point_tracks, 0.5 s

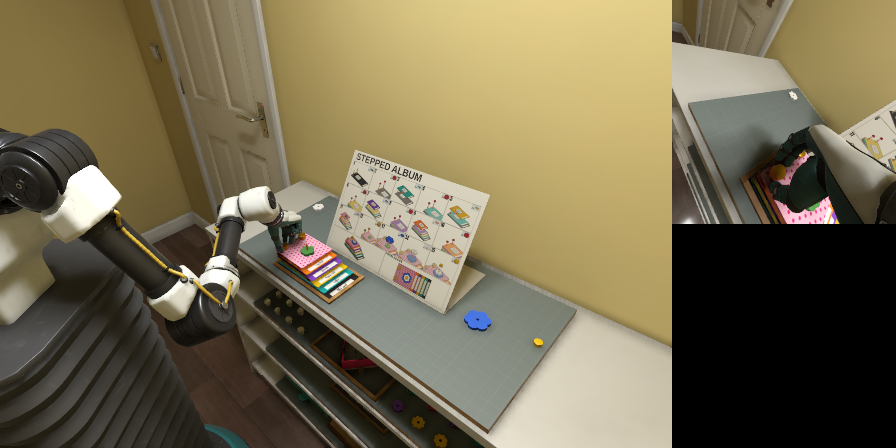R -145 55 1151, 9 83 55, 32 -55 77, 28, tips 14 24 124, 25 67 125, 5 67 125, -10 42 59, -22 40 54. Base. Camera 1558, -8 -83 -56
0: (276.6, 206.3, 1.085)
1: (280.0, 247.5, 1.133)
2: (287.1, 237.6, 1.170)
3: (0.014, 0.024, 0.124)
4: (0.025, 0.067, 0.125)
5: (0.005, 0.067, 0.125)
6: (-0.010, 0.042, 0.059)
7: (-0.022, 0.040, 0.054)
base: (0.000, 0.000, 0.000)

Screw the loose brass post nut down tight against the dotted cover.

0: (276.6, 206.3, 1.084)
1: (284.6, 247.1, 1.132)
2: (282.2, 237.7, 1.170)
3: (0.014, 0.025, 0.124)
4: (0.024, 0.068, 0.125)
5: (0.006, 0.068, 0.125)
6: (-0.010, 0.040, 0.066)
7: (-0.021, 0.040, 0.058)
